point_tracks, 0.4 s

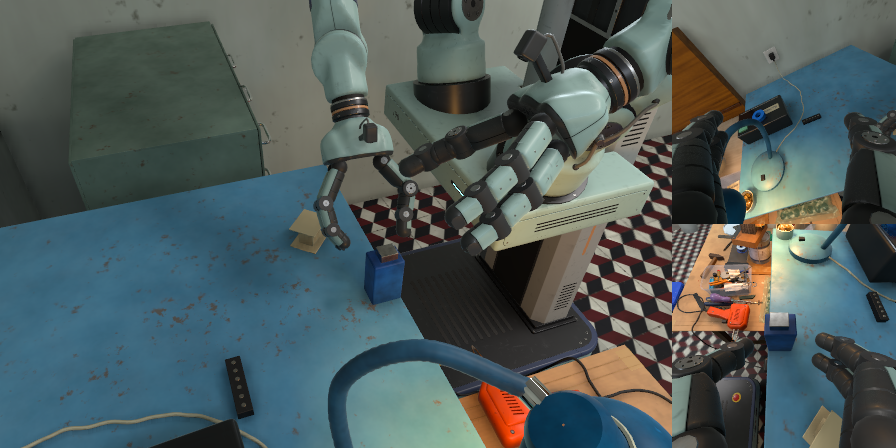R 56 10 862, 18 98 -1, -96 17 -20, 80, tips 0 -52 177, 15 51 178, -15 50 178. L 106 -35 554, -83 55 9, -15 -38 91, 152, tips 0 92 177, 15 -91 178, -15 -91 178. Camera 676, 0 -75 -66
0: (357.1, 154.6, 0.863)
1: (400.4, 224.0, 0.872)
2: (340.2, 235.1, 0.852)
3: (0.000, -0.052, 0.177)
4: (0.015, 0.051, 0.178)
5: (-0.015, 0.050, 0.178)
10: (542.2, 121.5, 0.543)
11: (415.4, 163.9, 0.633)
12: (471.6, 220.3, 0.476)
13: (0.000, 0.092, 0.177)
14: (0.015, -0.091, 0.178)
15: (-0.015, -0.091, 0.178)

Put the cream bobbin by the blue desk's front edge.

0: (348.7, 130.2, 0.895)
1: (379.5, 203.6, 0.897)
2: (317.7, 203.6, 0.899)
3: (0.000, -0.053, 0.177)
5: (-0.015, 0.051, 0.178)
10: (542.7, 121.2, 0.543)
11: (415.7, 163.8, 0.633)
12: (472.2, 220.1, 0.476)
